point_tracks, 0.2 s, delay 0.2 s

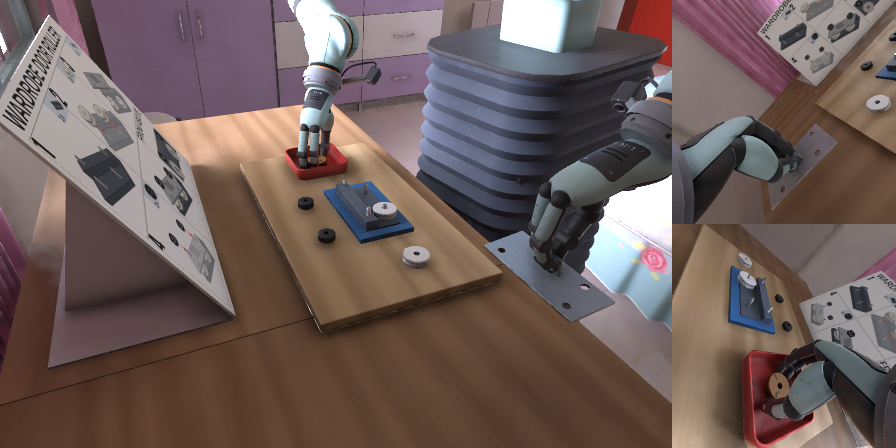R -31 -111 812, 0 83 55, -38 51 -77, 36, tips 12 14 104, 20 62 105, 5 63 105. L 196 28 430, -9 85 52, 93 -11 35, 0, tips 13 -35 103, 20 -44 105, 5 -44 105. Base. Camera 392, 0 -83 -55
0: (314.9, 89.0, 0.746)
1: (323.3, 151.9, 0.834)
2: (309.7, 165.2, 0.790)
3: (0.012, 0.014, 0.104)
4: (0.020, 0.062, 0.105)
5: (0.005, 0.063, 0.105)
10: (603.0, 128.4, 0.367)
11: (560.1, 252.9, 0.433)
12: (543.1, 255.9, 0.426)
13: (0.013, -0.035, 0.103)
14: (0.020, -0.044, 0.105)
15: (0.005, -0.044, 0.105)
base: (0.000, 0.000, 0.000)

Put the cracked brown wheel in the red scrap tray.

0: (314.6, 73.6, 0.732)
1: (323.5, 138.9, 0.821)
2: (308.9, 152.5, 0.775)
3: (0.012, 0.013, 0.104)
4: (0.020, 0.065, 0.105)
5: (0.005, 0.064, 0.105)
10: (603.1, 127.7, 0.367)
11: (560.3, 252.5, 0.433)
12: (543.3, 255.5, 0.426)
13: (0.020, -0.075, 0.073)
14: (0.012, -0.018, 0.088)
15: (0.002, -0.020, 0.087)
